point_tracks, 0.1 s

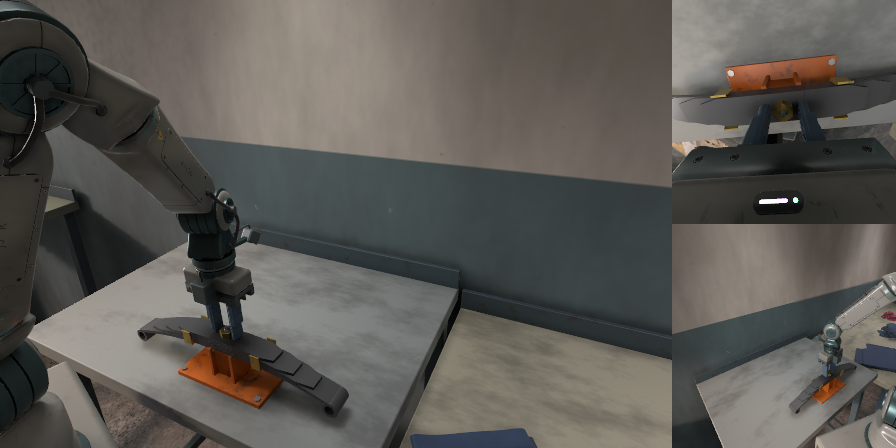R -192 183 759, 5 91 40, 88 16 -46, 35. Base. Camera 575, -3 -91 -41
0: (215.2, 267.5, 0.710)
1: (214.4, 322.7, 0.771)
2: (238.0, 331.0, 0.746)
base: (0.000, 0.000, 0.000)

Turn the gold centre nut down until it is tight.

0: (214.8, 267.4, 0.710)
1: (214.0, 322.7, 0.770)
2: (237.6, 330.9, 0.746)
